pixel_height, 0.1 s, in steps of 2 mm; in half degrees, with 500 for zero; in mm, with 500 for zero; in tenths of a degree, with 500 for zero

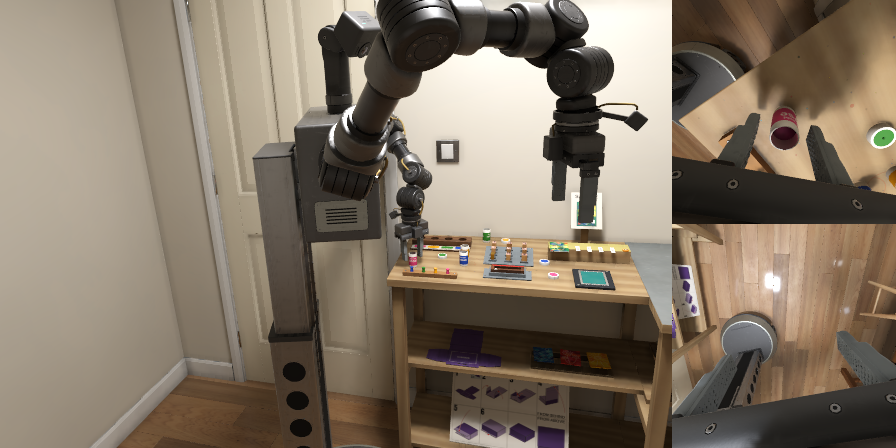R 364 277 834, 0 100 0, -5 0 -100, 110. L 212 719 1729, 0 100 0, 90 0 44, 52. Base. Camera 1611, -3 32 95, 100 8 0

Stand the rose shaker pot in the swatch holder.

R570203667 L411254446500500500471 B500500500
